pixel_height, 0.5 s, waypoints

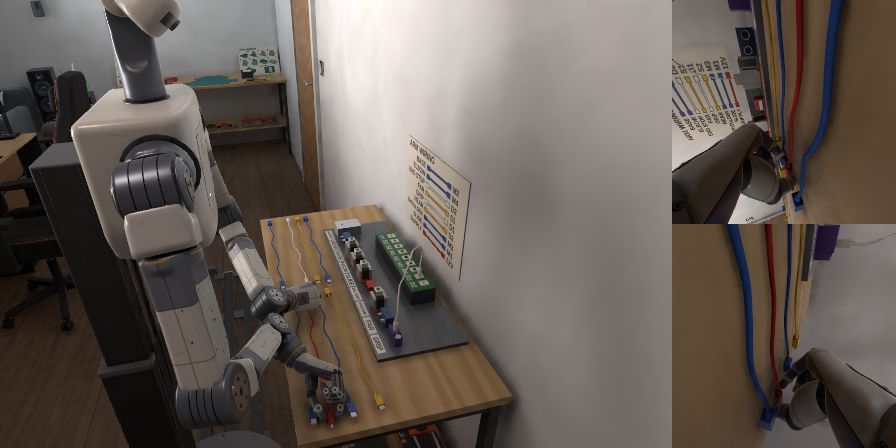R -43 839 661, 17 57 -80, 98 0 20, 8, tips 14 30 124, 15 63 125, 6 43 74, -10 40 66, -21 39 60. L -121 838 1063, -14 57 81, -99 0 -17, 6, tips 15 -32 124, 15 -63 125, 6 -43 74, -10 -40 66, -21 -39 59. Base. Camera 850, -2 48 88, 100 4 0

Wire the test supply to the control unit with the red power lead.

R329414008500500500501t502500501i500501500m500500500r500500499l500500500 L305300009500500500502t500502500i500499500m500500500r500500500l500500500
